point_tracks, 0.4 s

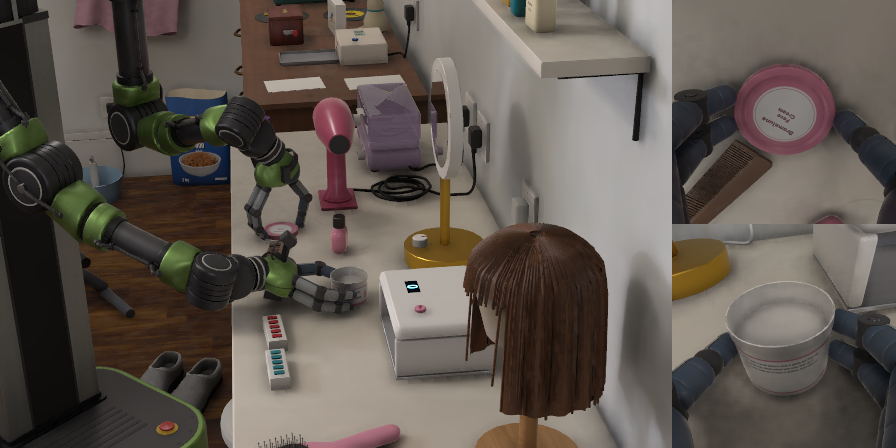R 15 110 1906, 97 21 10, 1 41 -91, 59, tips 0 -39 146, 12 38 147, -12 37 147. L -109 2 2172, 3 91 40, 86 -22 45, 66, tips 0 43 146, 12 -40 147, -12 -40 147. Camera 1665, -3 -91 -41
0: (274.8, 273.5, 1.894)
1: (343.5, 277.1, 1.942)
2: (344.1, 298.6, 1.869)
3: (0.000, -0.039, 0.146)
4: (0.012, 0.038, 0.147)
5: (-0.012, 0.037, 0.147)
10: (276.1, 166.3, 2.124)
11: (298.6, 219.2, 2.192)
12: (259.2, 229.2, 2.153)
13: (0.000, 0.043, 0.146)
14: (0.012, -0.040, 0.147)
15: (-0.012, -0.040, 0.147)

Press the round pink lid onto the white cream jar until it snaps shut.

0: (274.7, 273.6, 1.894)
1: (343.5, 279.5, 1.934)
2: (344.0, 296.4, 1.877)
3: (0.000, -0.026, 0.144)
4: (0.012, 0.027, 0.146)
5: (-0.012, 0.027, 0.145)
10: (275.9, 166.4, 2.123)
11: (294.4, 220.3, 2.188)
12: (262.3, 228.2, 2.156)
13: (0.000, 0.030, 0.143)
14: (0.012, -0.030, 0.145)
15: (-0.012, -0.031, 0.145)
